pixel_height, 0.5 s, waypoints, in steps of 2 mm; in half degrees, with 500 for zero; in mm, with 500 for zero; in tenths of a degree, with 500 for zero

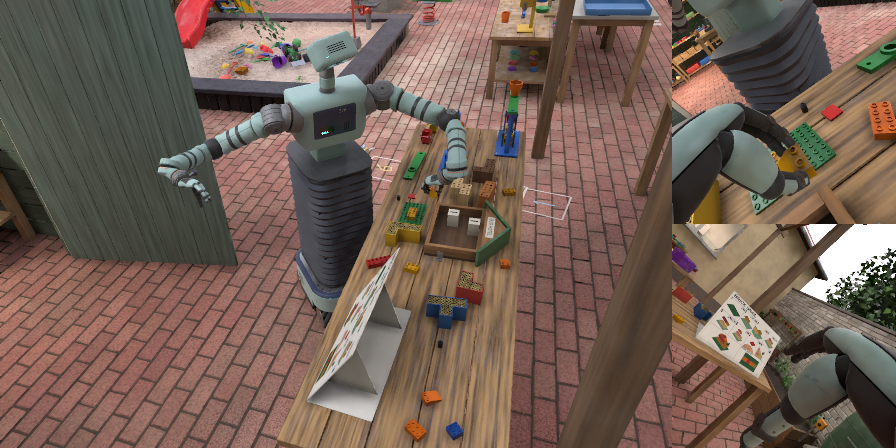R -545 944 1458, 43 79 -44, 55 -61 -56, 81, tips 13 -10 103, 18 89 104, 3 90 105. L 315 1093 1661, 12 95 29, 92 0 -38, 26, tips 13 -19 104, 20 -58 105, 5 -58 105. Base. Camera 1946, -4 59 80, 100 7 0

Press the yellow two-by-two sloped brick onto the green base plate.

R203201502500500499500t500500500i500500500 L410206412499493500486t501481495i499508498m500509497 B500500500
